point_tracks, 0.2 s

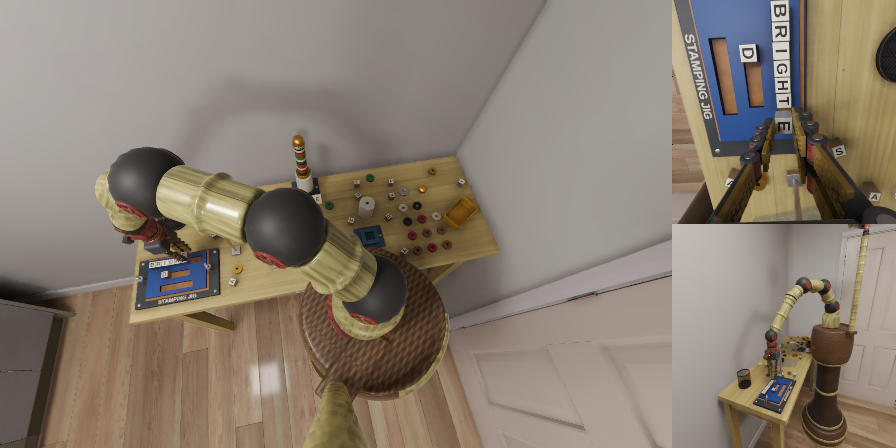R -546 106 1014, 1 43 90, -19 -89 42, 21. Camera 1067, 1 -43 -90
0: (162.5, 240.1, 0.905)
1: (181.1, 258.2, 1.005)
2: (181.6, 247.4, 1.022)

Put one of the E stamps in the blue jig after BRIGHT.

0: (164.3, 240.9, 0.912)
1: (182.5, 257.7, 1.014)
2: (182.8, 248.9, 1.028)
